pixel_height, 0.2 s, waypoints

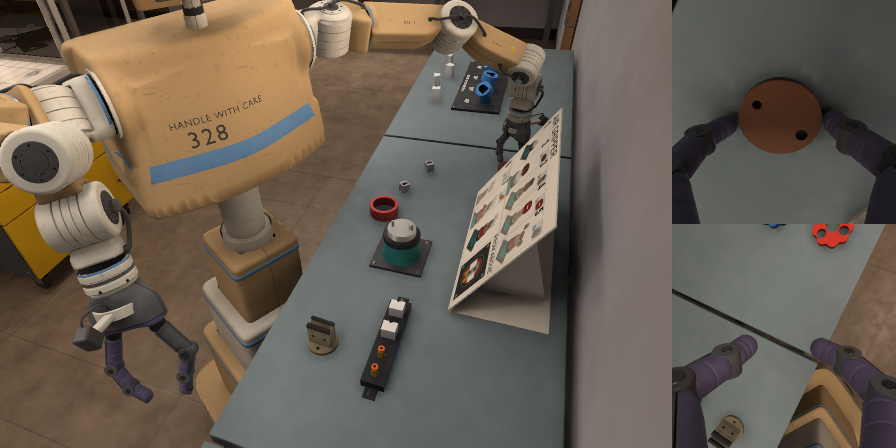R -256 525 326, 22 91 -35, -97 23 -1, 39, tips 0 -28 146, 0 28 147. L 432 765 1124, 0 100 0, 32 0 -95, 64, tips 0 37 146, 0 -43 146. Base. Camera 780, -5 64 77, 100 7 0

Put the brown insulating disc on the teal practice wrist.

R163386255500500500501i500500500 L508165013500500500484t500495500i500501500 B500500500
